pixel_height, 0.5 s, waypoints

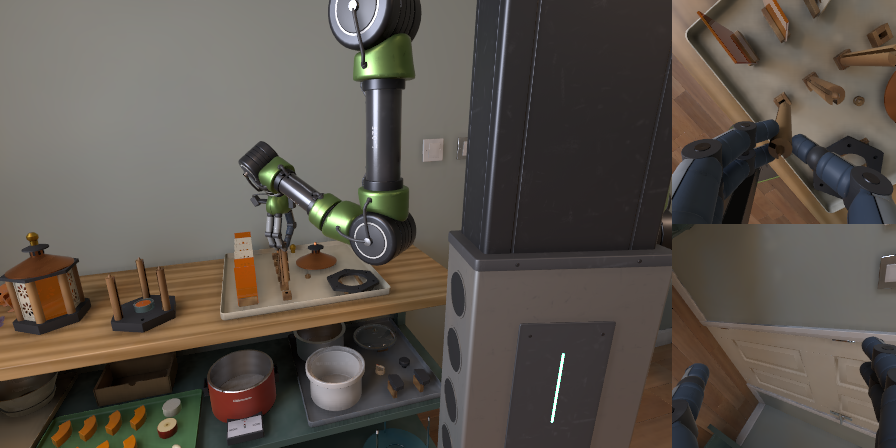R 552 241 1068, 9 54 84, 6 -84 53, 126, tips 0 -75 146, 12 74 147, -12 74 147. L -150 324 918, 0 100 0, 43 0 90, 9, tips 0 13 144, 12 -13 146, -12 -13 146. Base. Camera 487, -1 29 96, 100 3 0

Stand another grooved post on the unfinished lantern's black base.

R523192247500500500500i500500500m500500500 L270219232523525532491t500494498i500505498m500505498 B500500500
